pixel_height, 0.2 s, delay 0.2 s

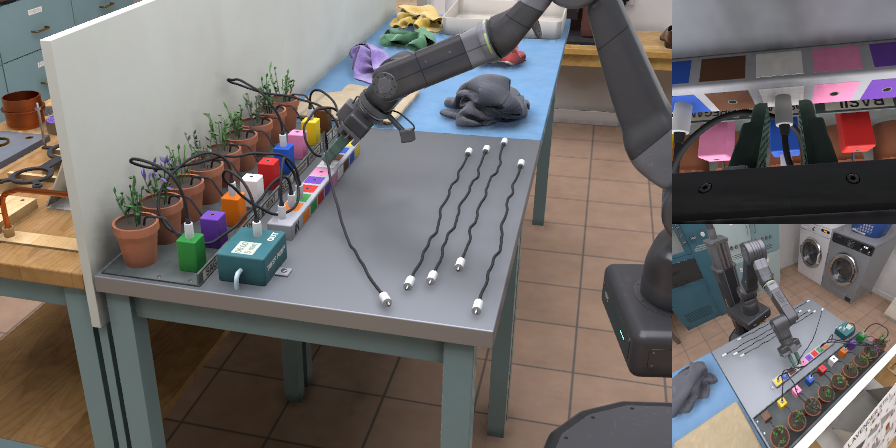R -26 587 1544, -61 77 20, -30 0 -95, 23. Base. Camera 640, -1 43 90, 100 3 0

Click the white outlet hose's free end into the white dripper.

R348133101492505494500 B500500500
